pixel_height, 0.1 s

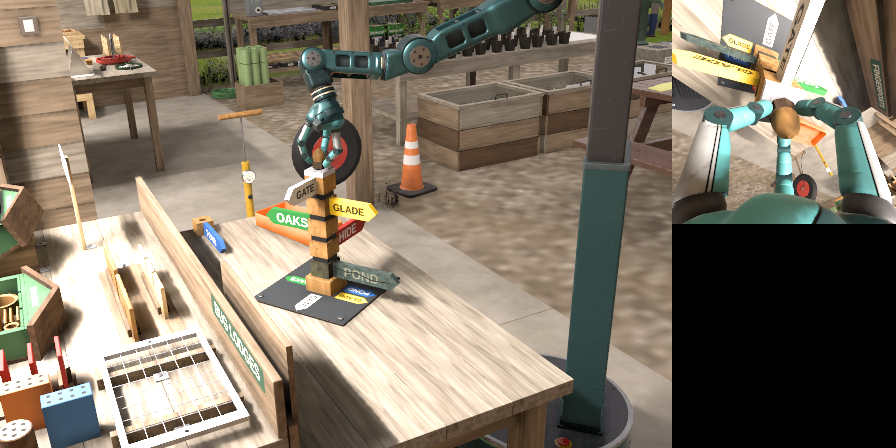R -68 511 1718, -20 98 9, -72 -21 66, 34, tips 0 -25 152, 21 12 151, -23 13 152. Base. Camera 892, -2 38 93, 100 5 0

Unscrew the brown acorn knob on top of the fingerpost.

R318158380500540500504t500497500i503502500m498501500 B500500500
